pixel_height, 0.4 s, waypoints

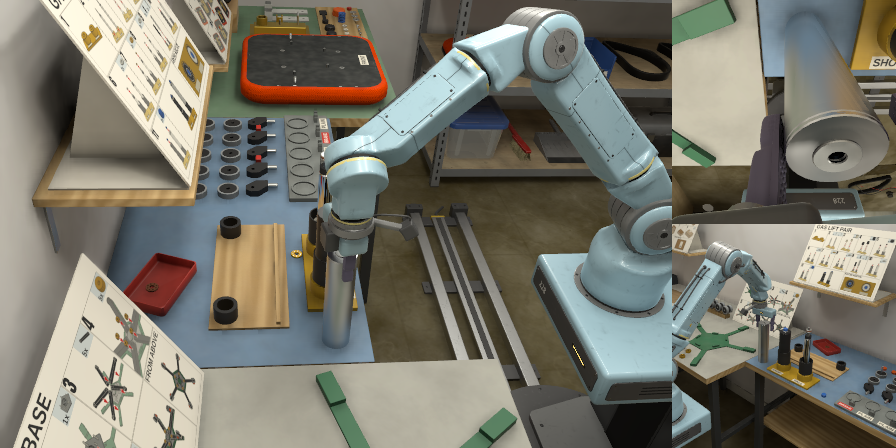R 56 668 775, 0 100 0, -30 0 95, 62. Camera 848, 3 59 80, 100 -6 0

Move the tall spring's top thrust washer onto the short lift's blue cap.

R348240236
